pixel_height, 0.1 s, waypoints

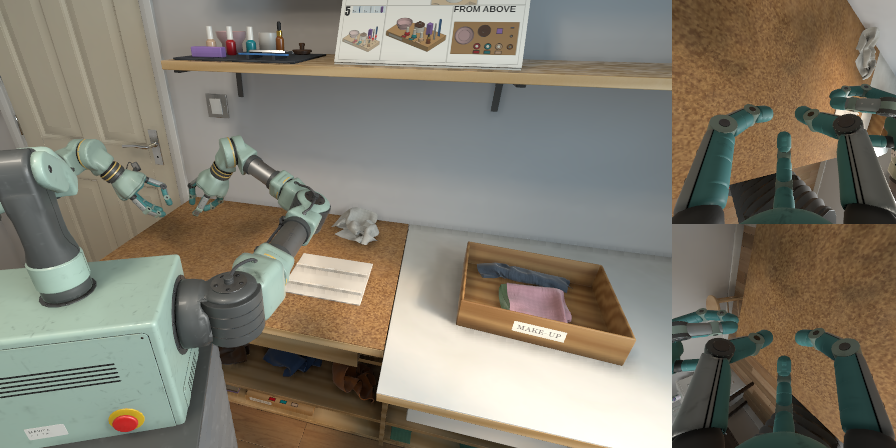R -416 494 1020, -59 79 17, 71 61 -37, 31, tips 0 -23 147, 20 12 146, -20 12 147. L -522 493 1010, 55 79 27, 63 -61 48, 30, tips 0 23 147, 20 -12 147, -20 -11 147. Base. Camera 666, 0 47 88, 100 -1 0

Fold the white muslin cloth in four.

R211205171506501491509t500496500i504502500m496502500 L161207173502499500501i500499500m500500500 B500500500
